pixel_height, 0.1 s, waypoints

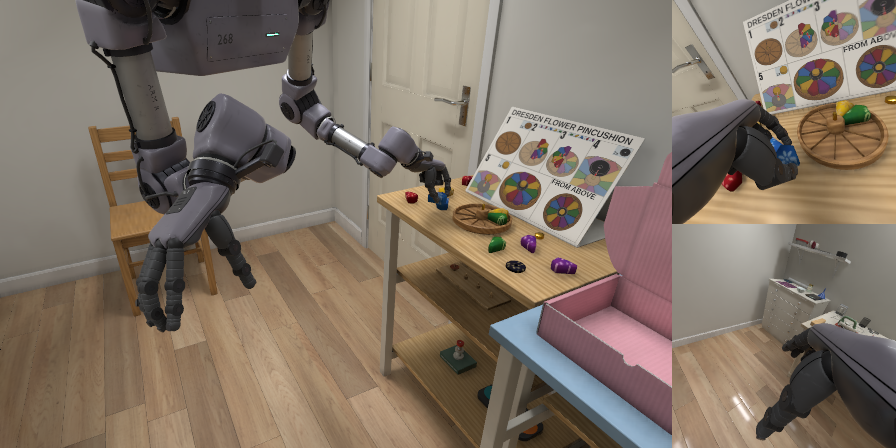R -154 312 424, 21 93 -29, -61 -10 -79, 96, tips 15 -12 123, 26 105 124, 5 106 125, -16 106 122, -40 102 103. L 294 496 1155, 31 94 -12, -67 12 -73, 14, tips 14 -26 124, 22 -66 125, 5 -45 63, -12 -43 56, -28 -40 51. Base. Camera 566, -1 45 89, 100 1 0

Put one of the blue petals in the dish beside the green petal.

R210297254 L449193080499528500486t502490497i499510497m500500500r500501500l501501501 B500500500
